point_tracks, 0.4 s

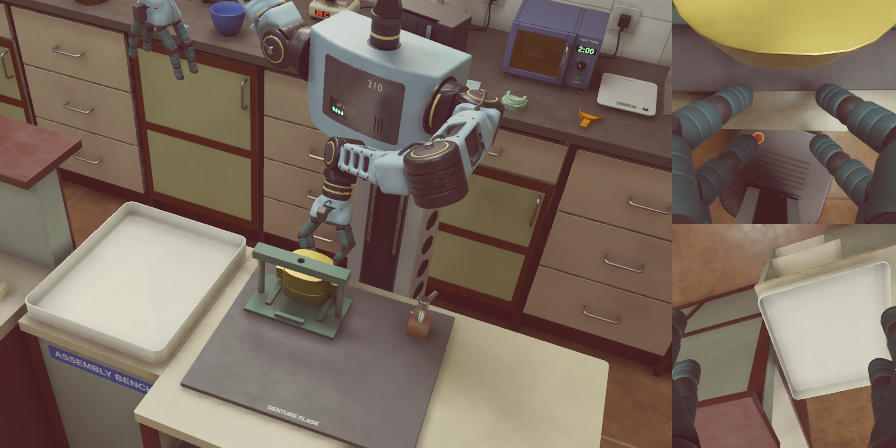R -340 -324 1400, -7 77 63, 80 42 -43, 112, tips 19 -66 131, 19 66 131, -19 66 131, -19 -66 131. L -27 69 1478, -21 94 27, -93 -27 23, 36, tips 19 26 131, 19 -26 131, -19 -25 131, -19 25 131. Base. Camera 1036, 7 -77 -63
0: (155.9, -1.4, 1.324)
1: (138.9, 47.3, 1.429)
2: (185.2, 68.9, 1.372)
3: (0.019, -0.066, 0.131)
4: (0.019, 0.066, 0.131)
5: (-0.019, 0.066, 0.131)
6: (-0.019, -0.066, 0.131)
10: (333.6, 201.6, 1.446)
11: (309.2, 252.7, 1.485)
12: (334.4, 260.3, 1.472)
13: (0.019, 0.026, 0.131)
14: (0.019, -0.026, 0.131)
15: (-0.019, -0.025, 0.131)
16: (-0.019, 0.025, 0.131)
base: (0.000, 0.000, 0.000)

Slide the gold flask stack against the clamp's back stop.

0: (156.0, -1.4, 1.324)
1: (139.0, 47.2, 1.429)
2: (185.3, 69.0, 1.372)
10: (333.0, 203.8, 1.447)
11: (308.5, 254.9, 1.485)
12: (333.9, 262.6, 1.472)
